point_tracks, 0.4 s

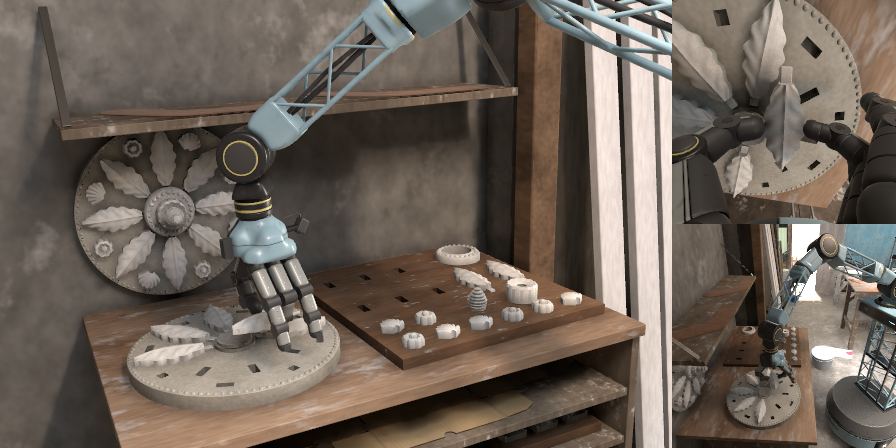R -115 155 1198, 9 96 27, 61 16 -78, 41, tips 0 -33 159, 30 95 176, 0 31 160, -30 95 176. Base. Camera 541, -5 -96 -27
0: (257.6, 247.6, 1.166)
1: (256.5, 311.1, 1.222)
2: (276.1, 320.8, 1.174)
3: (0.000, -0.033, 0.159)
4: (0.030, 0.095, 0.176)
5: (0.000, 0.031, 0.160)
6: (-0.030, 0.095, 0.176)
base: (0.000, 0.000, 0.000)

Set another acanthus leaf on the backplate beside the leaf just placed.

0: (202.1, 269.5, 1.112)
1: (201.5, 338.4, 1.156)
2: (225.2, 341.9, 1.134)
3: (0.000, -0.023, 0.154)
5: (0.000, 0.015, 0.154)
